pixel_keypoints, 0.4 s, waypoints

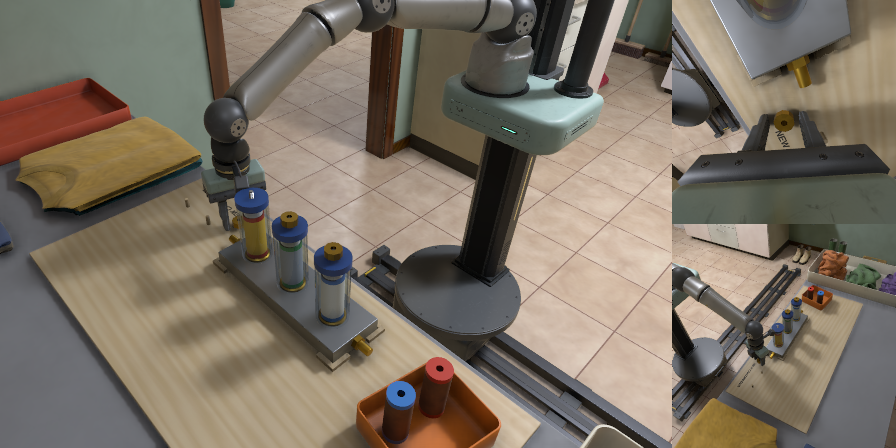R -195 -8 1062, -2 78 63, -90 26 -34, 42. Base. Camera 688, 1 -78 -63

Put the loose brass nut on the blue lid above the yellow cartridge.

R397418500411490496394497504 B500500500
